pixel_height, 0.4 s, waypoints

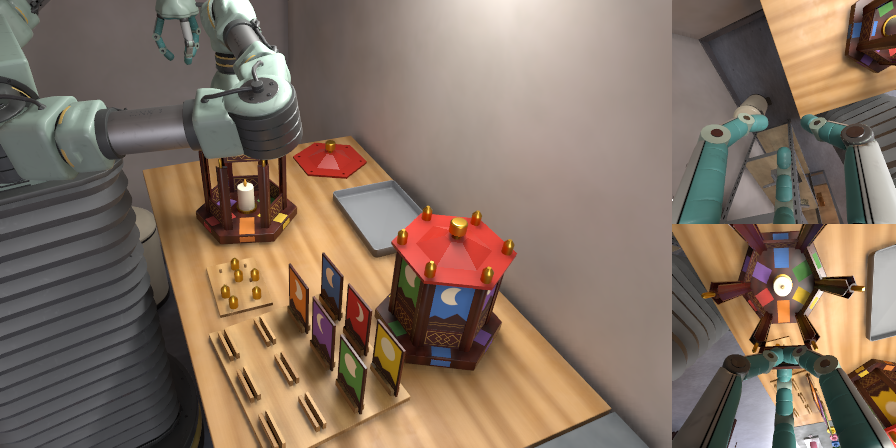R -168 487 904, 1 100 -4, 91 -3 -41, 0, tips 0 -7 146, 6 2 146, -9 6 146. L -350 430 1241, 0 100 0, 55 0 -83, 43, tips 0 30 147, 25 -15 147, -25 -15 147. Base. Camera 713, 2 60 80, 100 -4 0

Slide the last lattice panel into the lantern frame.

R238142229500500500506t500513492i482491487m519488487 L182053283500500500501i500500500m500500500 B500500500
